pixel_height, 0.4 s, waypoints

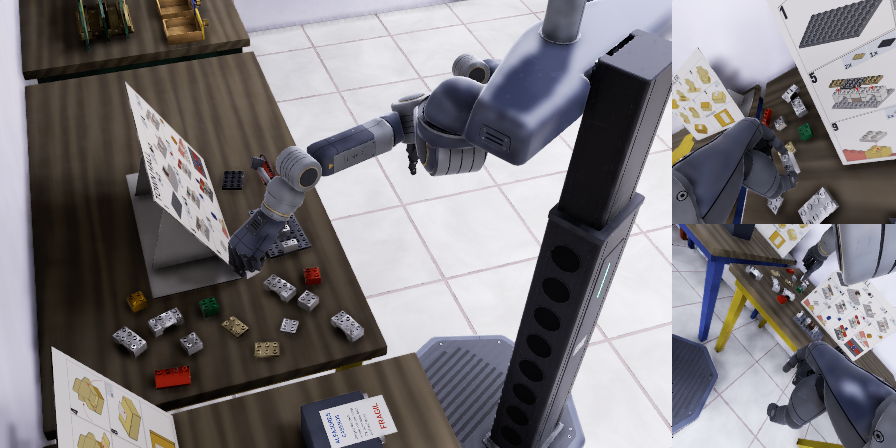R 222 1148 1410, -1 100 0, -83 -1 -56, 34, tips 15 13 124, 15 81 125, 7 44 74, -10 40 66, -22 39 60. L -158 1141 1074, -1 100 0, 77 1 64, 15, tips 15 -25 124, 15 -65 125, 7 -44 63, -10 -42 56, -22 -42 51. Base. Camera 1243, 1 69 73, 100 -1 0

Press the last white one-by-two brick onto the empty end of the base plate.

R458149103500493499501t500500500i500500500m500500499l500500500 L269222093500518499485t502481495i503519494m500500500r500500500l500500500 B500500500
